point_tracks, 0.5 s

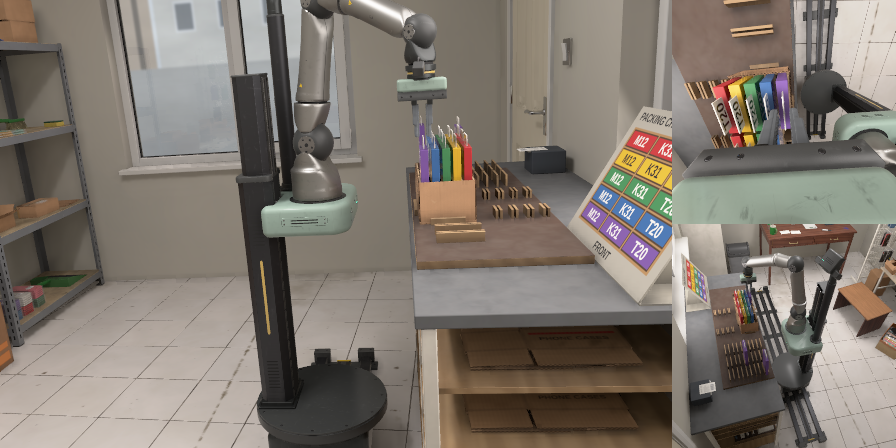R 203 -217 1393, 7 96 25, -99 4 12, 16. Base. Camera 1251, -7 -96 -25
0: (420.2, 77.7, 1.363)
1: (429.7, 129.9, 1.391)
2: (414.2, 130.8, 1.395)
base: (0.000, 0.000, 0.000)

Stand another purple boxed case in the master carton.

0: (419.3, 58.9, 1.421)
1: (428.4, 109.4, 1.449)
2: (413.6, 110.4, 1.454)
